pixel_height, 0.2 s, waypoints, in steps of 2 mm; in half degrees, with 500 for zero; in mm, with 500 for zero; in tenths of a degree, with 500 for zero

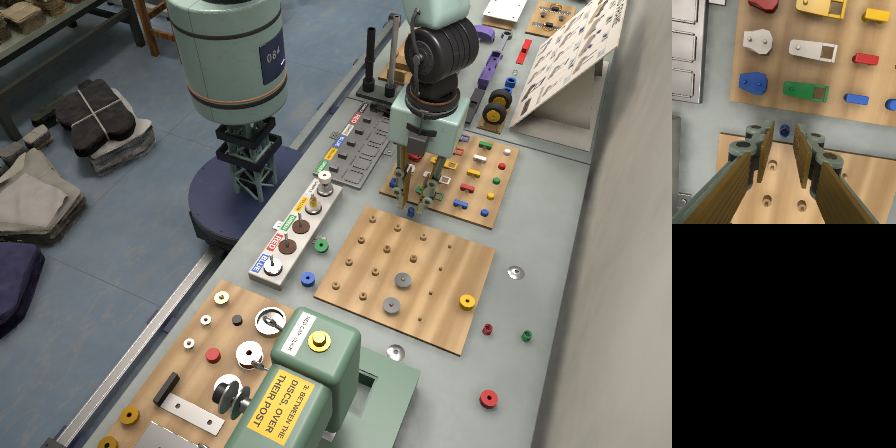R 156 761 713, -1 100 0, 91 1 -41, 28. Base. Camera 1590, 0 76 65, 100 0 0

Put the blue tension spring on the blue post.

R412198415500500498500
